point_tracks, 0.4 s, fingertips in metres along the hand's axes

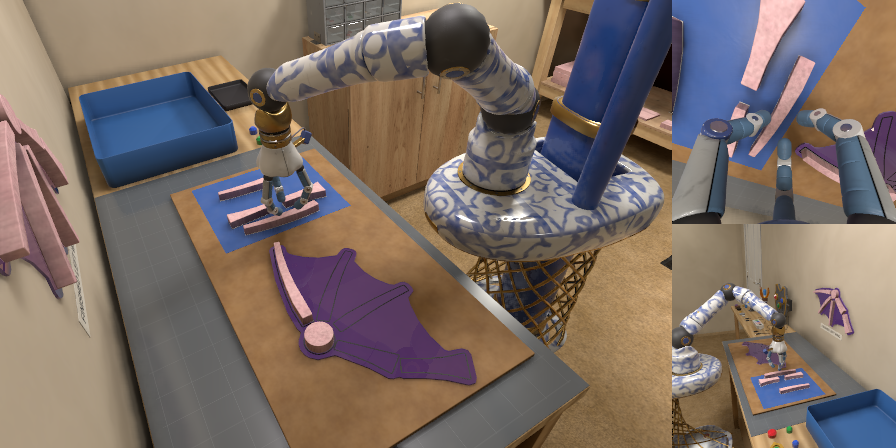R -108 -45 926, 4 76 65, 45 56 -69, 34, tips 0 -25 147, 22 13 147, -21 13 146. Camera 624, -4 -76 -65
0: (277.4, 153.4, 0.848)
1: (280.0, 195.3, 0.945)
2: (289.5, 208.8, 0.907)
3 thumb: (0.000, -0.025, 0.147)
4 index: (0.022, 0.013, 0.147)
5 middle: (-0.021, 0.013, 0.146)

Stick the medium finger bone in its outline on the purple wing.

0: (277.1, 162.1, 0.861)
1: (279.7, 202.7, 0.957)
2: (288.9, 216.3, 0.919)
3 thumb: (0.000, -0.026, 0.147)
4 index: (0.021, 0.013, 0.147)
5 middle: (-0.022, 0.013, 0.146)
